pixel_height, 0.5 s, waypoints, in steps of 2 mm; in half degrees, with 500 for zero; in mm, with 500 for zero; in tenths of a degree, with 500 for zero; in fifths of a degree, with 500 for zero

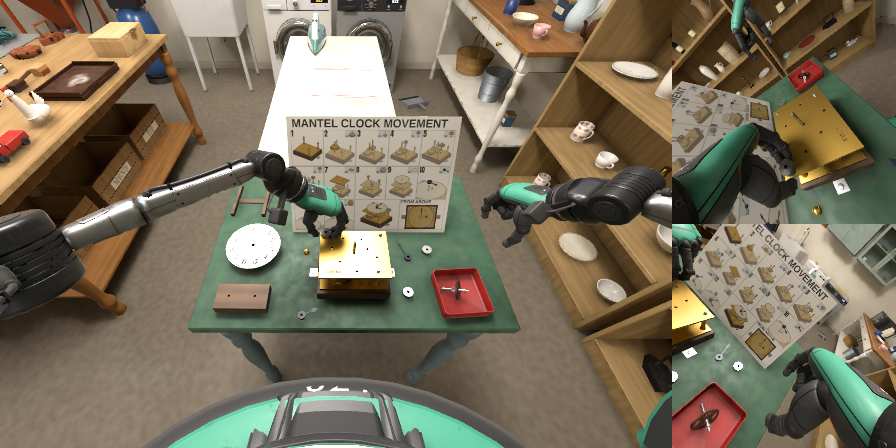R 330 454 352, -1 100 1, -26 -1 97, 39, tips 15 9 124, 15 84 125, 6 43 74, -10 41 66, -21 39 60. L -24 521 389, -2 100 0, -99 -2 -14, 27, tips 14 -25 124, 24 -66 125, 6 -67 125, -10 -43 56, -22 -41 51. Base. Head 0 52. Camera 1489, 0 78 62, 100 0 0

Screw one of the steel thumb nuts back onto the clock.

R496226517500500500499t500500500m500500500r500500500l500500500 L325231484501391499502t500501500i500497500m500498500r500500500l501501501 B500500500 E500500
